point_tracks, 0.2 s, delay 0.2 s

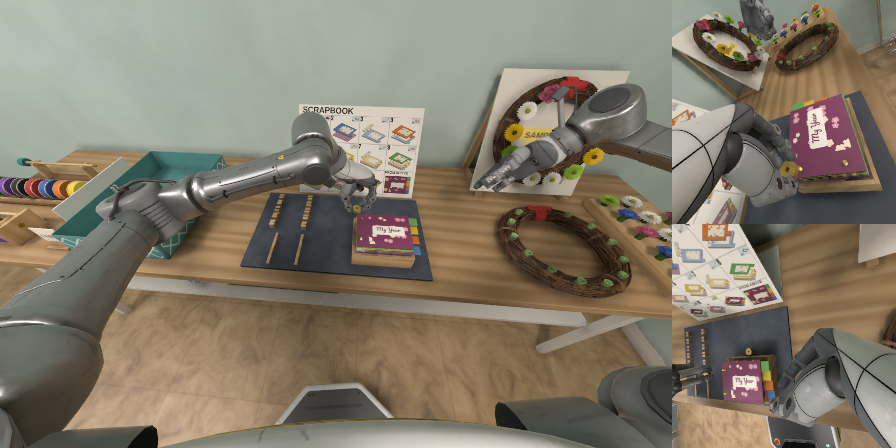R 348 -98 534, -83 55 -2, 5 12 99, 5, tips 16 35 135, 17 66 135, 7 47 80, -11 44 71. L 57 -47 613, -1 67 74, -94 24 -23, 17, tips 16 -32 134, 26 -65 135, 7 -66 135, -11 -46 60. Base. Head -3 48. Camera 569, 0 -67 -75
0: (524.2, 153.6, 0.537)
1: (485.9, 179.8, 0.522)
2: (479.6, 182.9, 0.546)
3: (0.016, 0.035, 0.135)
4: (0.017, 0.066, 0.135)
5: (0.007, 0.047, 0.080)
6: (-0.011, 0.044, 0.071)
10: (360.4, 168.0, 0.524)
11: (349.8, 207.3, 0.609)
12: (362.6, 204.2, 0.617)
13: (0.016, -0.032, 0.134)
14: (0.026, -0.065, 0.135)
15: (0.007, -0.066, 0.135)
16: (-0.011, -0.046, 0.060)
base: (0.000, 0.000, 0.000)
head: (-0.052, 0.837)

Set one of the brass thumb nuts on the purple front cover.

0: (524.1, 153.6, 0.536)
1: (485.8, 179.7, 0.521)
2: (479.4, 182.9, 0.546)
10: (366.7, 172.3, 0.536)
11: (358.1, 209.1, 0.624)
12: (365.9, 207.7, 0.628)
13: (0.017, -0.043, 0.132)
14: (0.025, -0.060, 0.133)
15: (0.007, -0.061, 0.133)
16: (-0.011, -0.046, 0.061)
